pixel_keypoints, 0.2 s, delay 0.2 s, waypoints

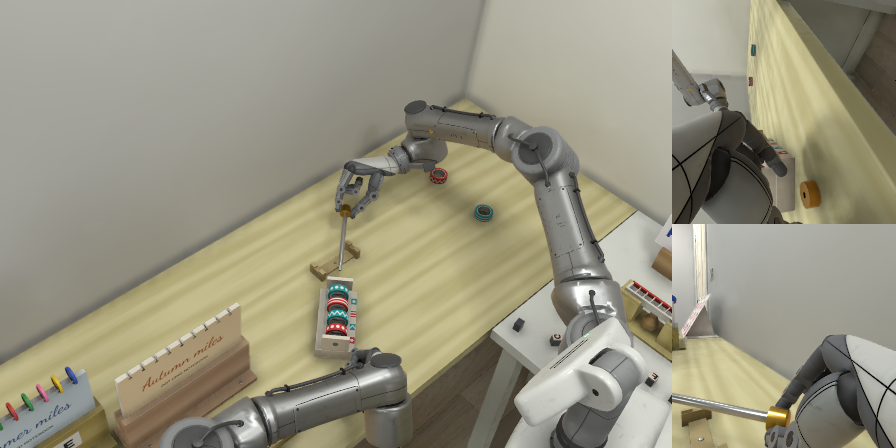R 22 -34 1782, -44 89 8, -87 -41 -26, 8, tips 16 33 134, 17 66 136, 7 49 68, -11 46 60. L 17 285 1519, -65 13 74, -54 60 -58, 32, tips 13 -17 134, 16 -84 135, 6 -47 80, -11 -44 72. Base. Camera 1321, 7 -69 -72

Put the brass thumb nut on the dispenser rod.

R532412501512488500504484501t504540481i509457475m500500500r500499501 L553727499500740500514714498t501500500i500500500m500500500r500500500 B500500500
